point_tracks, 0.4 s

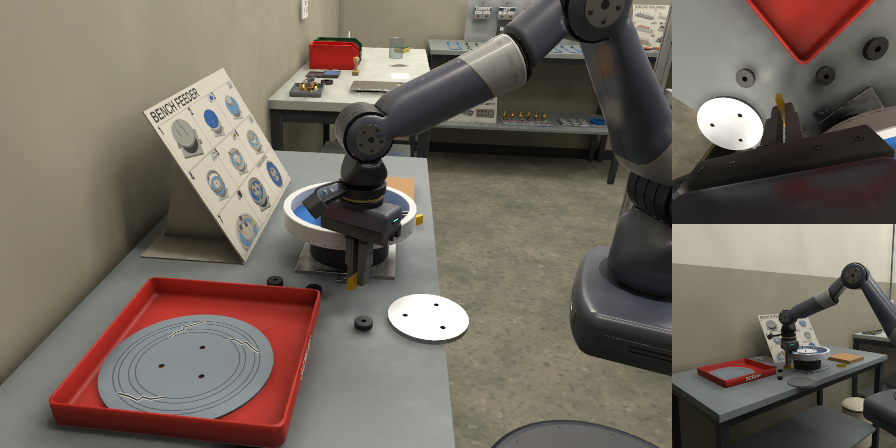R 34 77 845, -2 91 42, -83 -25 50, 7. Camera 479, 1 -91 -42
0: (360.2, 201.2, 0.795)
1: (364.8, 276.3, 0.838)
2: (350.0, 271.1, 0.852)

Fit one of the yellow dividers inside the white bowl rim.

0: (356.4, 165.7, 0.779)
1: (355.4, 243.6, 0.825)
2: (352.5, 237.3, 0.842)
